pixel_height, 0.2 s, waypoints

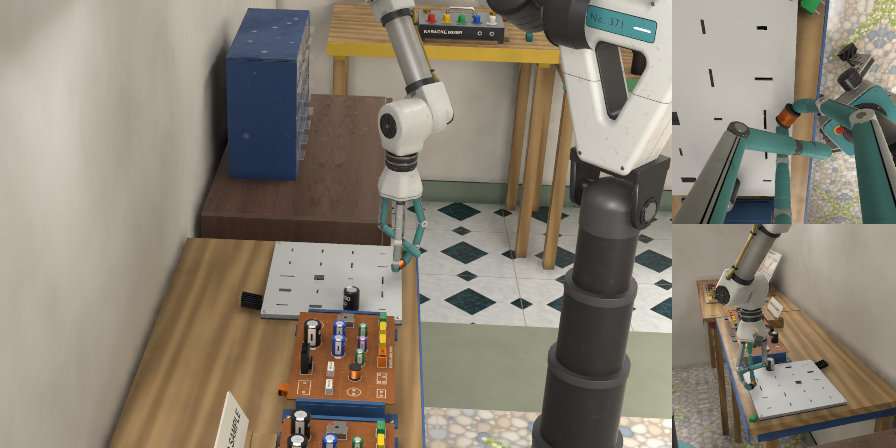R 140 1000 1807, 0 100 0, 85 0 -53, 41, tips 0 46 164, 16 9 202, -16 7 202. Base. Camera 1033, 1 45 89, 100 -2 0

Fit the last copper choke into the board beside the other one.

R370246063500539501486t500501500i495498498m505499499 B500499500
